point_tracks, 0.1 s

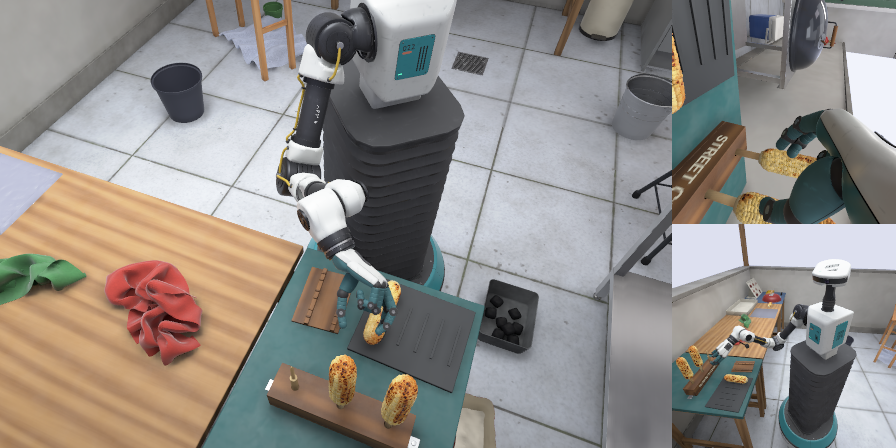R 47 185 883, -14 99 -5, 98 13 -12, 53, tips 15 13 125, 24 81 125, 6 81 125, -10 40 66, -21 39 60. Base. Camera 989, 0 -61 -79
0: (369.0, 258.7, 0.889)
1: (341.0, 320.0, 0.887)
2: (379.9, 326.1, 0.878)
3: (0.015, 0.013, 0.125)
4: (0.024, 0.081, 0.125)
5: (0.006, 0.081, 0.125)
6: (-0.010, 0.040, 0.066)
7: (-0.021, 0.039, 0.060)
base: (0.000, 0.000, 0.000)

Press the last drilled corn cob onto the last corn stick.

0: (378.7, 250.9, 0.885)
1: (350.7, 306.6, 0.920)
2: (388.9, 314.2, 0.907)
3: (0.015, 0.012, 0.125)
4: (0.024, 0.082, 0.125)
